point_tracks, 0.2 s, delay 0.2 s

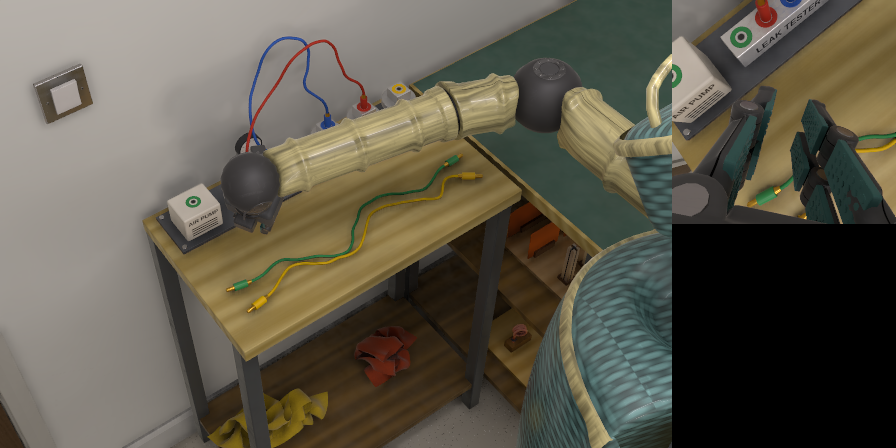R -131 -17 1707, -2 19 98, 93 36 -5, 25. Camera 1389, -2 -65 -76
0: (253.5, 197.6, 1.589)
1: (245.0, 208.2, 1.708)
2: (269.8, 218.0, 1.706)

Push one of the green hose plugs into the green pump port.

0: (239.0, 199.7, 1.578)
1: (239.0, 220.9, 1.696)
2: (260.7, 234.8, 1.684)
